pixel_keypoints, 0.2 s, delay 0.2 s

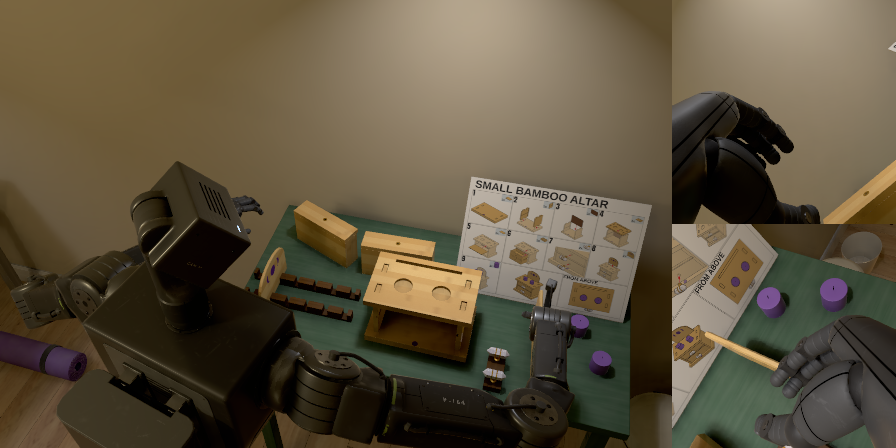R 425 202 1399, -34 -7 94, 86 38 34, 22, tips 12 22 105, 18 57 105, 4 56 105, -10 57 102, -23 59 92. L -200 -7 1553, 58 16 80, -50 84 19, 43, tips 12 -11 104, 18 -67 105, 3 -67 105, -10 -67 102, -24 -69 92. Base. Camera 1342, -6 -71 -70

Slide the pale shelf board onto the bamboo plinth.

R725617527694633530713637520t500500499m500500500r500500500l500500500 L380481500409512501424476500t500500500m500500500r500500500l500500500 B500500500
